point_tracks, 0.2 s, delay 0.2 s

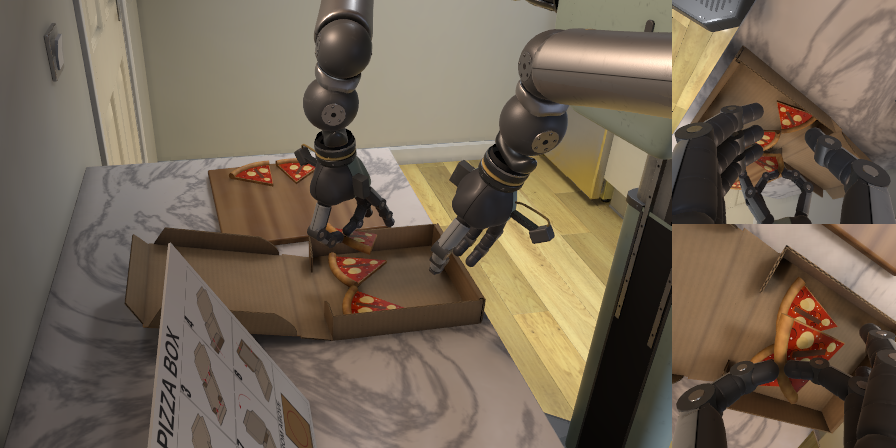R 13 21 1080, 9 80 59, 71 -47 53, 4, tips 0 -14 129, 23 78 145, 0 8 130, -23 80 145. L 159 43 954, -30 69 66, -65 36 -67, 40, tips 0 30 145, 23 -28 147, 0 -28 146, -23 -28 147. Base. Camera 667, 1 -86 -51
0: (336.8, 171.8, 1.009)
1: (337.9, 239.9, 1.074)
2: (348.4, 232.7, 1.086)
3: (0.000, -0.014, 0.129)
4: (0.023, 0.078, 0.145)
5: (0.000, 0.008, 0.130)
6: (-0.023, 0.080, 0.145)
10: (488.4, 191.5, 0.875)
11: (437.8, 262.3, 0.933)
12: (460.8, 245.5, 0.974)
13: (0.000, 0.030, 0.145)
14: (0.023, -0.028, 0.147)
15: (0.000, -0.028, 0.146)
16: (-0.023, -0.028, 0.147)
base: (0.000, 0.000, 0.000)

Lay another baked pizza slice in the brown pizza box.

0: (364.7, 211.4, 0.982)
1: (366.6, 278.1, 1.048)
2: (377.9, 273.2, 1.054)
3: (0.000, -0.009, 0.126)
5: (0.000, 0.001, 0.126)
10: (488.8, 191.9, 0.874)
11: (438.2, 262.7, 0.933)
12: (461.2, 245.8, 0.973)
15: (0.000, -0.028, 0.147)
